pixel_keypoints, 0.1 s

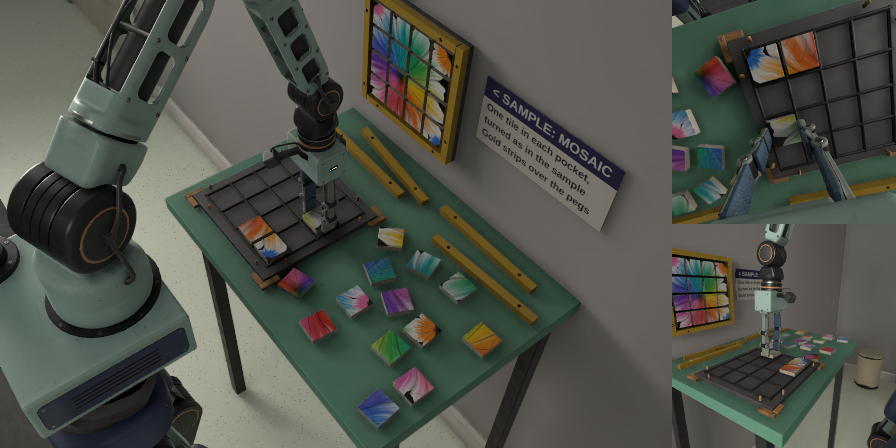R -32 -23 1331, 0 65 76, -60 -61 52, 46. Base. Camera 1035, 0 -66 -75

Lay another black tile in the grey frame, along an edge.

R482416504491497505474470502 B500500500
